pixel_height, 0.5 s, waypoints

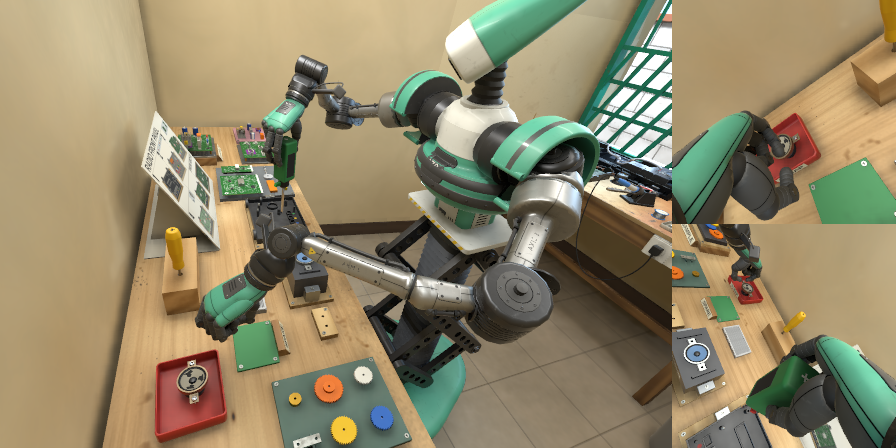R -90 346 792, 0 100 0, -58 0 -81, 36, tips 15 19 124, 23 70 125, 5 70 125, -10 43 56, -22 42 51. L -134 522 405, 1 100 1, 92 -2 39, 7, tips 18 -31 106, 18 -62 107, 6 -44 74, -10 -40 66, -22 -39 60. Base. Camera 630, 7 55 83, 99 -12 0

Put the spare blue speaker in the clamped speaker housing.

R283157286500500500485t503537488i499481494m500482493r500499500l500500500 L196379068500503500501t500501500i499499500m500500500r500500500l501500499 B500500500
